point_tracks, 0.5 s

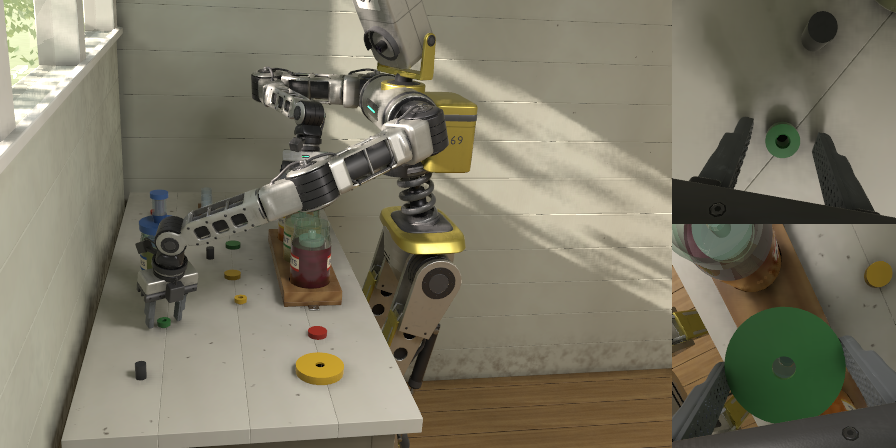R -78 -57 1780, -6 99 9, -100 -7 4, 91. L -358 195 1529, -20 83 53, 80 -17 57, 52. Base. Camera 750, 5 -94 -34
0: (305.9, 149.9, 1.769)
1: (325.6, 201.1, 1.778)
2: (280.2, 198.1, 1.782)
10: (167.8, 271.0, 1.466)
11: (178.9, 312.5, 1.550)
12: (146.6, 320.8, 1.509)
base: (0.000, 0.000, 0.000)

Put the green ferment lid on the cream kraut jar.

0: (305.6, 150.1, 1.767)
1: (328.8, 201.3, 1.780)
2: (277.1, 198.2, 1.781)
10: (167.7, 271.0, 1.466)
11: (178.8, 312.5, 1.550)
12: (146.5, 320.8, 1.509)
